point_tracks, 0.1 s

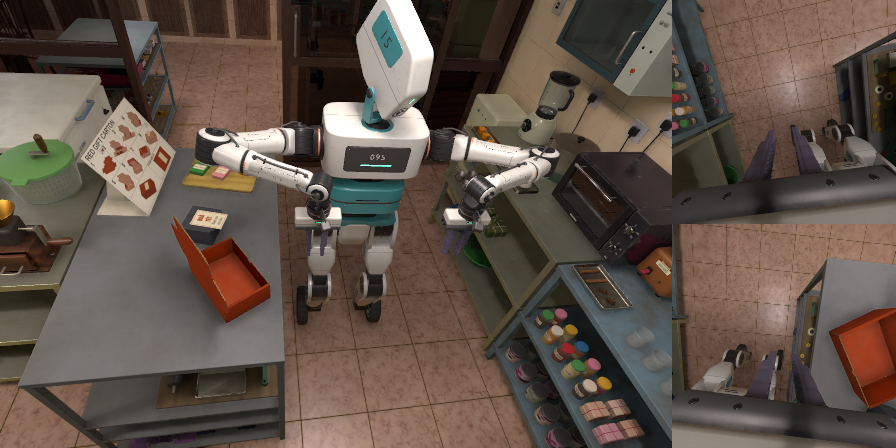R -64 83 1156, -9 70 71, -99 0 -13, 30. L 373 85 1211, -10 70 71, -99 -1 -13, 30. Base. Camera 1073, 9 -69 -71
0: (316.4, 222.7, 1.070)
1: (322.3, 249.7, 1.159)
2: (306.1, 249.8, 1.152)
10: (462.4, 223.4, 1.126)
11: (442.5, 249.1, 1.208)
12: (457.2, 249.1, 1.214)
base: (0.000, 0.000, 0.000)

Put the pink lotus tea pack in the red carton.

0: (316.3, 222.7, 1.070)
1: (322.2, 249.6, 1.159)
2: (306.0, 249.7, 1.153)
10: (461.9, 223.4, 1.126)
11: (442.1, 249.1, 1.208)
12: (456.8, 249.1, 1.214)
base: (0.000, 0.000, -0.059)
